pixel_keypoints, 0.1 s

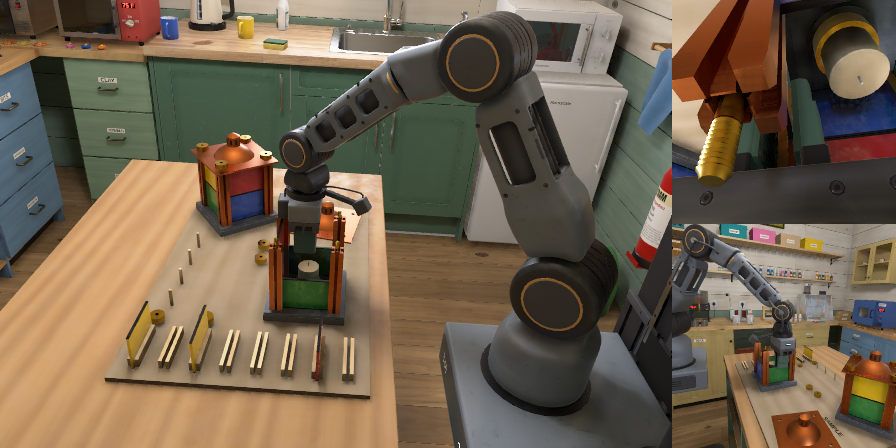R -56 34 1003, -5 86 51, -4 51 -86, 14. Base. Camera 649, 5 -85 -52

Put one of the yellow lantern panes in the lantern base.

R470411480 B500500500
